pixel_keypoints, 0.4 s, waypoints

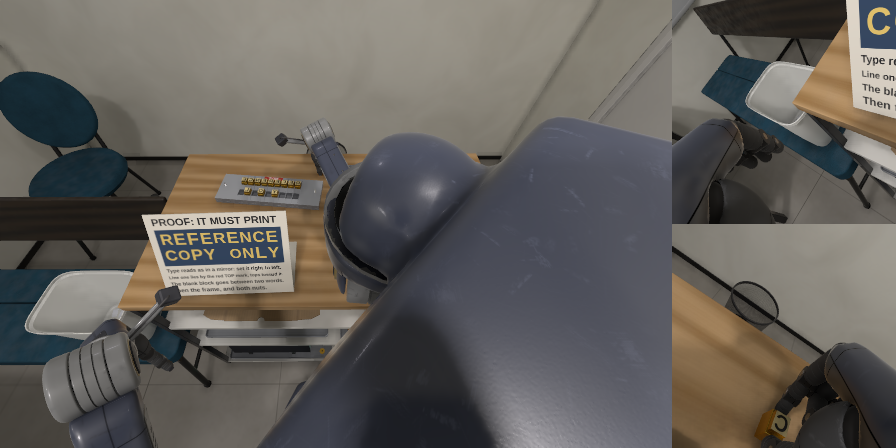R -50 -183 890, 0 59 81, 7 -81 59, 8, tips 15 31 124, 16 64 125, 6 44 68, -10 41 61, -21 40 55. L -353 230 502, 0 59 81, 88 38 -28, 96, tips 15 12 123, 21 -106 124, 4 -106 125, -13 -107 122, -28 -104 102. Base. Head -62 54. Camera 639, 0 -59 -81

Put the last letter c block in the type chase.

R481357470483409477483403470t500504499i500496499m500500499r500501499l500500499 L263658500331709500288662500 B500500500 E501500
